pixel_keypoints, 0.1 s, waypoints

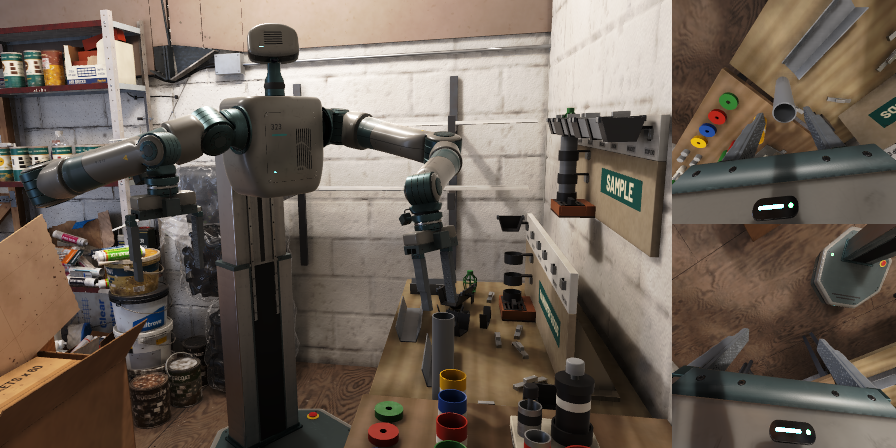R -362 98 1168, 3 98 19, 74 -15 65, 128. L 236 176 1219, 15 99 2, 79 -14 60, 72. Base. Camera 640, -3 -98 -18

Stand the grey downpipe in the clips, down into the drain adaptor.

R330485500301576500365555500 L596556502 B500500500
